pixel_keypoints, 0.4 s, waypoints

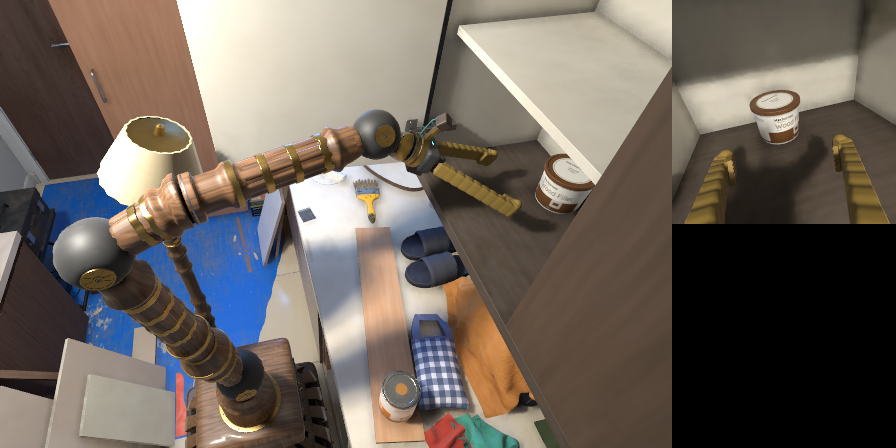R 363 -94 944, 90 25 37, 6 75 -66, 140. Camera 1325, 1 -66 -75

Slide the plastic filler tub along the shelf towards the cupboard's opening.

R635410510665398509690472510
